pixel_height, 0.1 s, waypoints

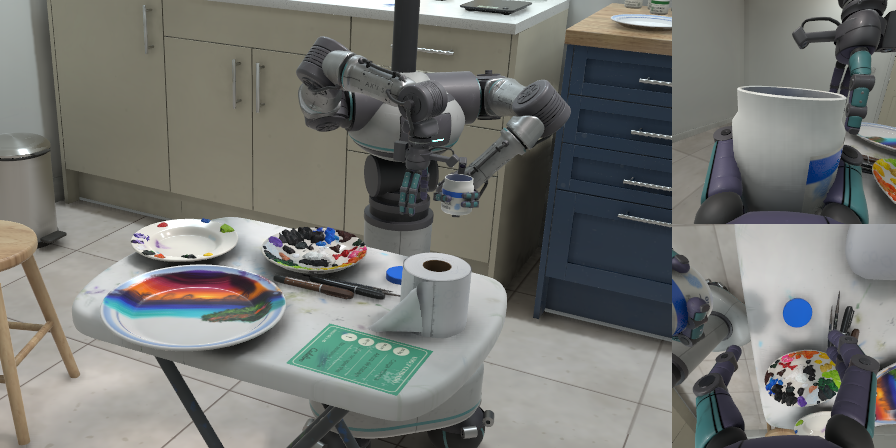R 148 522 1400, 0 100 0, -41 -1 -91, 72, tips 0 -42 96, 8 41 97, -8 41 97. L 224 530 1436, -13 -26 -96, -99 0 13, 15, tips 0 16 94, 8 -10 94, -8 -10 94. Camera 656, 1 38 93, 100 -3 0

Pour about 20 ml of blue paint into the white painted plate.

R425175173497528496501t500500500i500500500m500500500 L457199126500501500485t500470481i500525483m500519493
